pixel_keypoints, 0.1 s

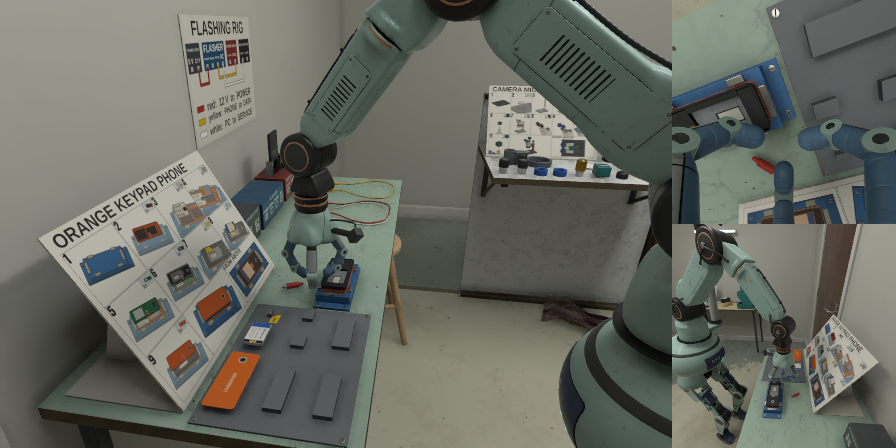R -41 107 844, 2 91 41, -87 22 -45, 32, tips 0 -27 133, 19 11 133, -19 11 133. Base. Camera 496, -1 -91 -41

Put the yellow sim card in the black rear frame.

R459510482471589487453604479t500504500i498499500m501499500 B500500500
